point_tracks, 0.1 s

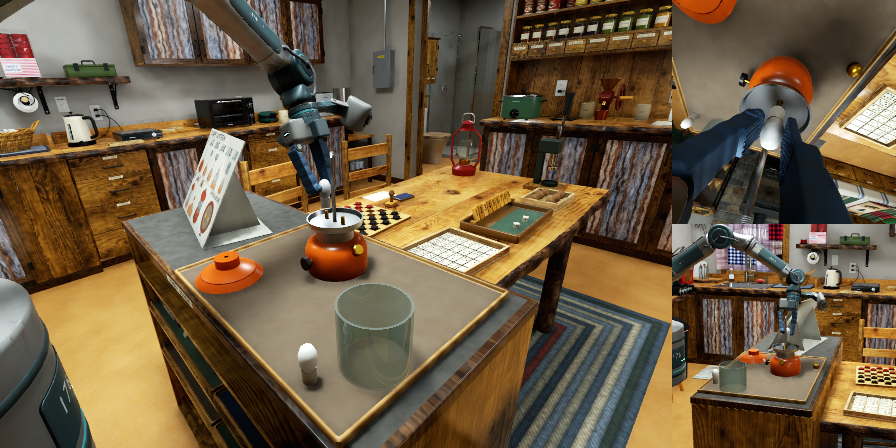R -19 -79 745, 31 95 8, 71 -28 64, 25. Camera 388, -5 -93 -37
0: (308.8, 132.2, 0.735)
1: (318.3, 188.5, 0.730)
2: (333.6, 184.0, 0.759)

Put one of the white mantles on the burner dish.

0: (308.7, 132.6, 0.735)
1: (318.9, 188.7, 0.732)
2: (333.2, 184.4, 0.758)
